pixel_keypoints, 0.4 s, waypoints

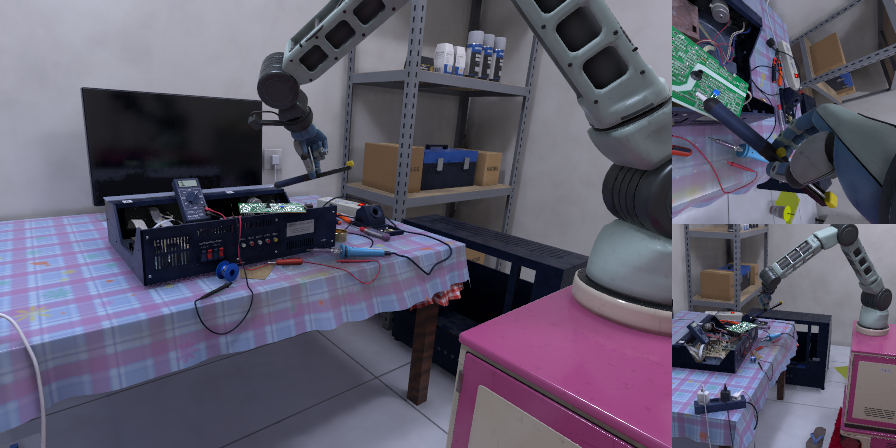R -50 -114 896, 26 95 18, 18 -23 96, 12, tips 13 28 104, 20 53 105, 6 52 105, -9 35 47, -18 35 43. Camera 347, 5 -96 -26

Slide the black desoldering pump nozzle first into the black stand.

R508346626523415612526413595t502516495i499493498m499492497r500500500l500500500
